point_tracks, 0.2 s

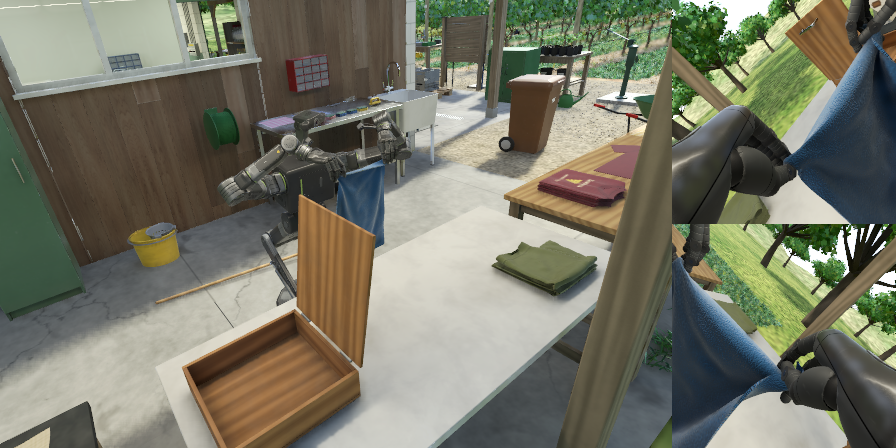R 4 -184 1577, 47 84 26, 79 -28 -54, 0, tips 21 70 111, 21 76 126, 4 41 122, -13 47 122, -27 49 109. L 207 -267 1698, 9 99 5, 3 -5 100, 0, tips 14 -39 124, 17 -54 126, 3 -50 126, -12 -47 121, -28 -49 109. Base. Camera 982, -9 -88 -47
0: (321.5, 149.4, 1.546)
1: (334.1, 177.3, 1.582)
2: (338.1, 175.5, 1.572)
3: (0.021, 0.070, 0.111)
4: (0.021, 0.076, 0.126)
5: (0.004, 0.041, 0.122)
6: (-0.013, 0.047, 0.122)
7: (-0.027, 0.049, 0.109)
10: (381.3, 131.7, 1.692)
11: (383.4, 160.3, 1.708)
12: (383.9, 159.9, 1.688)
13: (0.014, -0.039, 0.124)
14: (0.017, -0.054, 0.126)
15: (0.003, -0.050, 0.126)
16: (-0.012, -0.047, 0.121)
17: (-0.028, -0.049, 0.109)
base: (0.000, 0.000, 0.000)

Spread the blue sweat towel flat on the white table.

0: (322.3, 149.3, 1.546)
1: (334.9, 177.3, 1.582)
2: (338.9, 175.5, 1.572)
3: (0.019, 0.072, 0.110)
4: (0.021, 0.074, 0.126)
5: (0.005, 0.039, 0.121)
10: (382.2, 131.8, 1.692)
11: (384.2, 160.5, 1.708)
12: (384.7, 160.0, 1.688)
13: (0.019, -0.070, 0.109)
14: (0.019, -0.036, 0.119)
15: (0.005, -0.041, 0.121)
17: (-0.028, -0.048, 0.109)
base: (0.000, 0.001, 0.000)
